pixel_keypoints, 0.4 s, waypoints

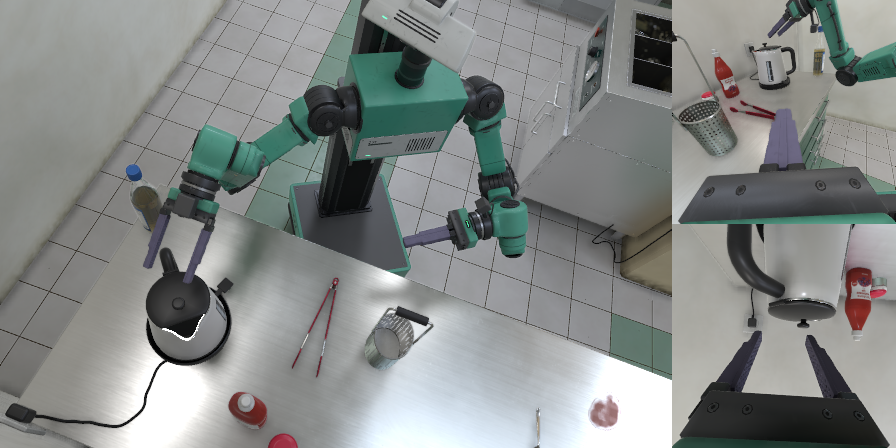R -294 79 846, -34 94 0, 94 34 -6, 64. L 158 38 1034, -97 23 -3, -22 -87 44, 0. Camera 1042, 13 -46 -88

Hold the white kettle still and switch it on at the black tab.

R353435553314513569354537570 L625506500570519500573531500
